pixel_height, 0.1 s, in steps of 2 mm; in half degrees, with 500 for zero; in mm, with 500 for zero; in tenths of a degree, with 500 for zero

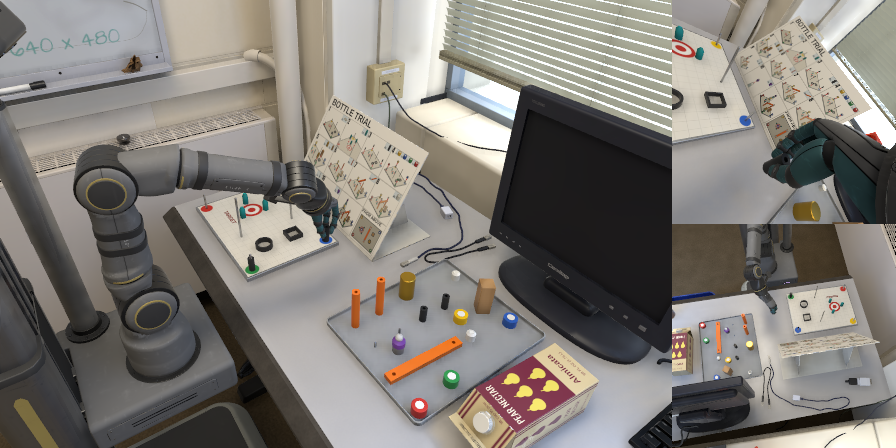R -30 649 849, 0 100 0, 50 0 86, 8, tips 13 30 104, 21 50 105, 5 51 105. Base. Camera 1541, -1 60 80, 100 1 0

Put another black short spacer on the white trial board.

R306219445500494500492t501509497i499495498m500496498 B500500500
